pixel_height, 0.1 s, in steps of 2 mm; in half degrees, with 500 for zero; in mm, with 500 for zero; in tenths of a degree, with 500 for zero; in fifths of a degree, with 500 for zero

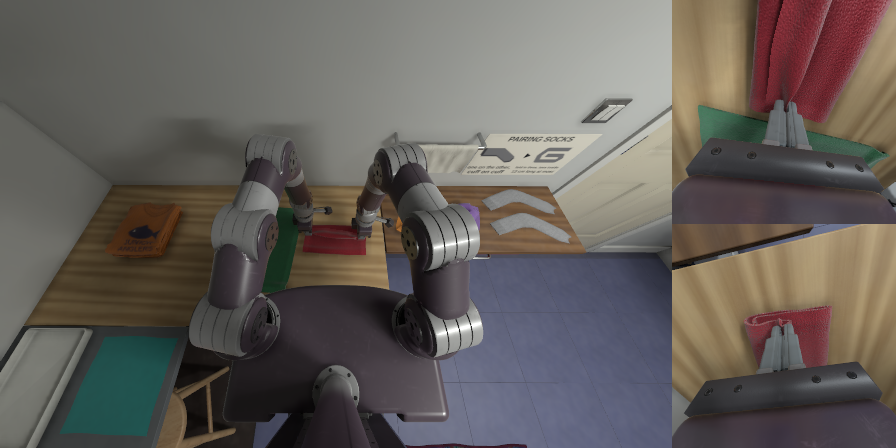R 103 814 412, 0 100 0, -1 0 -100, 4. L -114 817 431, 0 100 -1, 0 -1 -100, 5. Base. Head 0 60. Camera 1658, 0 87 50, 100 0 0

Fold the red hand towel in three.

R360237414500500500499 L307233414500500500495 B500500500
